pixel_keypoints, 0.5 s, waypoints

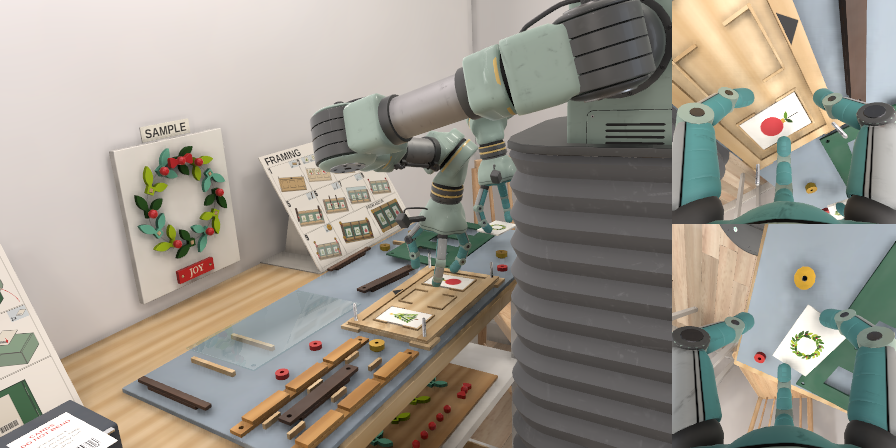R 392 -8 1362, 25 96 13, -66 7 75, 80, tips 0 -43 146, 43 25 147, -43 25 147. L 197 90 1184, -6 92 39, -81 -28 52, 70, tips 0 43 146, 38 -22 147, -37 -22 146. Base. Camera 492, -9 -95 -28

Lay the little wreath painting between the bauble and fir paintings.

R633443420647532415630524425t500500500i453492484m547492484 L559502406537586406578604402t500500500i500500500m499500501 B500500500
